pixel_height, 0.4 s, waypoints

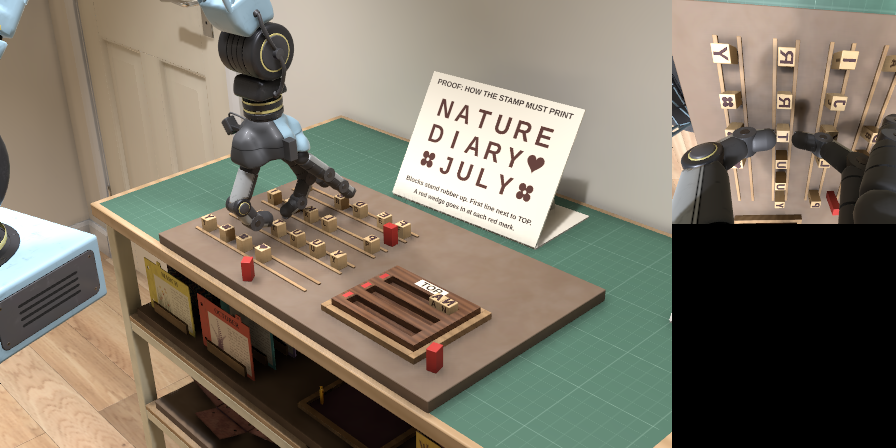R -124 649 1289, 3 100 2, 76 -3 65, 18, tips 0 -21 158, 30 124 157, 0 20 160, -30 124 157. Camera 695, -2 46 89, 100 5 0

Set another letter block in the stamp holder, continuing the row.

R276221040501500499488t500503500i500500500m500494500r500499500
